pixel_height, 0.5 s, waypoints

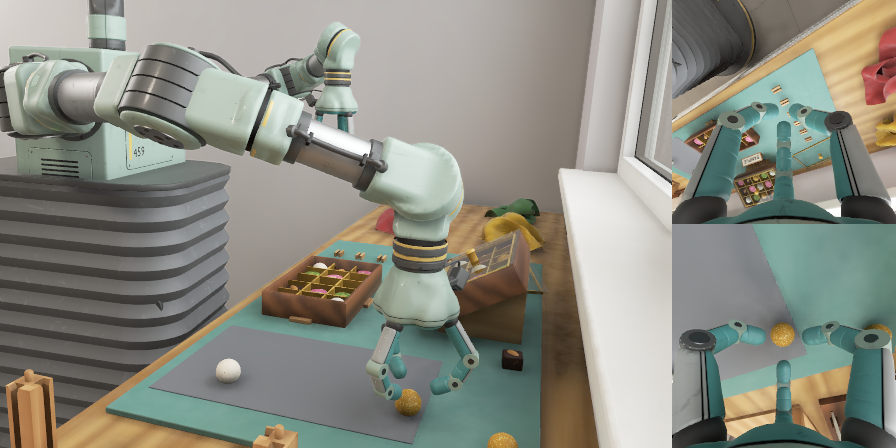R 99 341 652, 0 100 0, 31 0 -95, 44, tips 0 -30 133, 26 15 133, -26 15 133. L 4 154 1382, 1 100 0, 31 0 95, 15, tips 0 15 147, 14 -8 147, -13 -8 147. Base. Camera 384, 1 22 97, 100 -4 0

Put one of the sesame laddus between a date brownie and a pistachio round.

R408399029500499500499t500501500i500500500m500500500 L334153230500500500501t500501500i499501500m501501500 B500500500
